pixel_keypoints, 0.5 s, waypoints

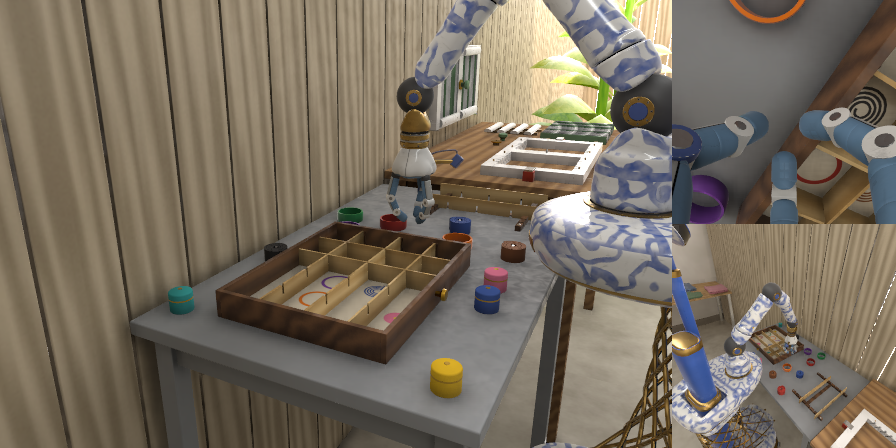R 167 -20 1218, 3 94 33, -50 30 -81, 25, tips 0 -20 147, 18 10 147, -18 10 147. Base. Camera 458, -2 -95 -32

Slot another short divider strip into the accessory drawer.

R618387579619459575613467577t500500500i500500500m500500500 B500500500
